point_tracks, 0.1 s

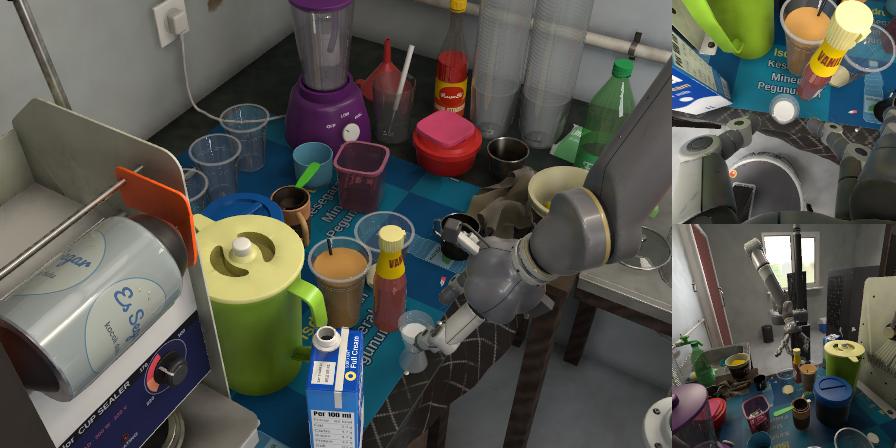R 141 124 1012, -49 44 75, 45 -61 65, 64, tips 0 -44 175, 30 125 157, 0 42 178, -30 125 157. Camera 900, -3 -74 -67
0: (497.1, 280.7, 0.922)
1: (427.9, 336.4, 0.985)
2: (449.7, 293.8, 1.040)
3: (0.000, -0.044, 0.175)
4: (0.030, 0.125, 0.157)
5: (0.000, 0.042, 0.178)
6: (-0.030, 0.125, 0.157)

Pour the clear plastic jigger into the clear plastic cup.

0: (493.7, 282.5, 0.927)
1: (424.9, 338.1, 0.990)
2: (447.0, 295.2, 1.045)
3: (0.000, -0.045, 0.175)
5: (0.000, 0.043, 0.178)
